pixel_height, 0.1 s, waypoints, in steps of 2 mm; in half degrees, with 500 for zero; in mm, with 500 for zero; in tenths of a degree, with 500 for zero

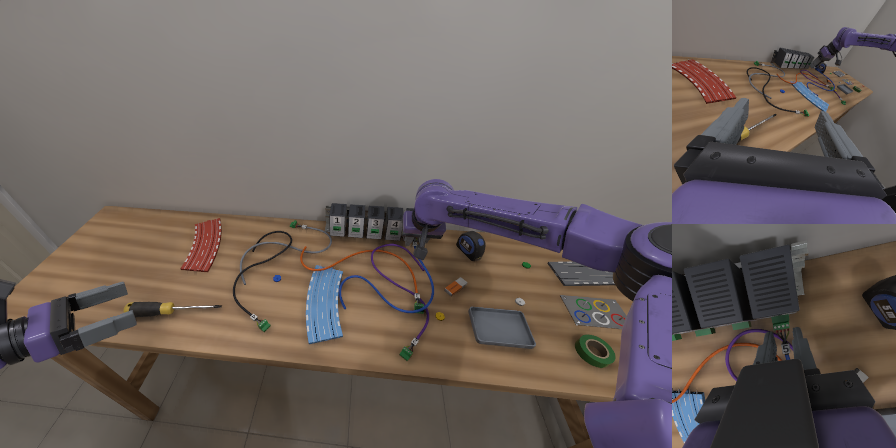R 214 561 559, 4 93 38, 99 -1 -10, 26. L -397 473 304, 76 22 60, 64 -19 -74, 94. Base. Camera 1414, 0 67 74, 100 0 0

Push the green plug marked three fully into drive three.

R414240427500500500500 L121303471 B500500500
